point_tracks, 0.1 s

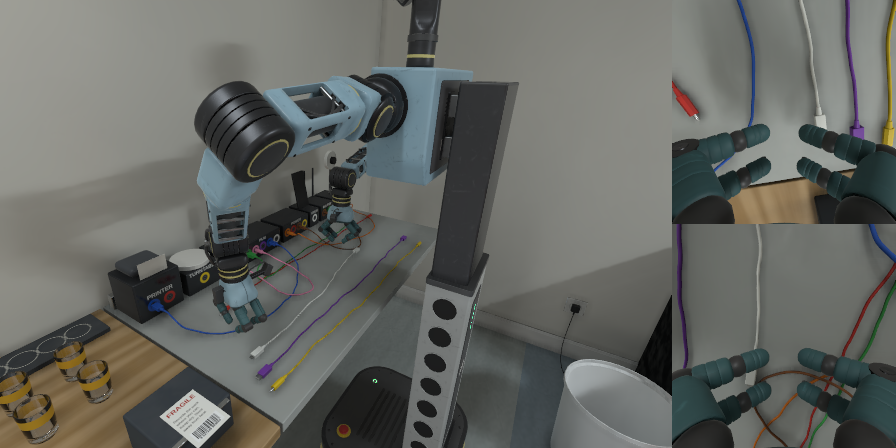R 11 62 1162, -4 94 35, -95 -14 26, 24, tips 19 -20 109, 19 20 109, -19 20 109, -19 -20 109. L -208 227 769, 1 90 43, 71 30 -63, 24, tips 19 20 109, 19 -20 109, -19 -20 109, -19 20 109. Base. Camera 566, 2 -92 -40
0: (340.1, 207.5, 1.120)
1: (344.6, 242.6, 1.156)
2: (332.2, 240.6, 1.167)
3: (0.019, -0.020, 0.109)
4: (0.019, 0.020, 0.109)
5: (-0.019, 0.020, 0.109)
6: (-0.019, -0.020, 0.109)
10: (234.4, 280.1, 0.718)
11: (246.8, 329.9, 0.756)
12: (236.1, 320.4, 0.783)
13: (0.019, 0.020, 0.109)
14: (0.019, -0.020, 0.109)
15: (-0.019, -0.020, 0.109)
16: (-0.019, 0.020, 0.109)
base: (0.000, 0.000, 0.000)

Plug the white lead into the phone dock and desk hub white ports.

0: (352.7, 211.3, 1.131)
1: (355.4, 246.7, 1.162)
2: (344.4, 243.3, 1.183)
10: (251.2, 290.7, 0.709)
11: (265.4, 338.1, 0.753)
12: (249.9, 331.2, 0.772)
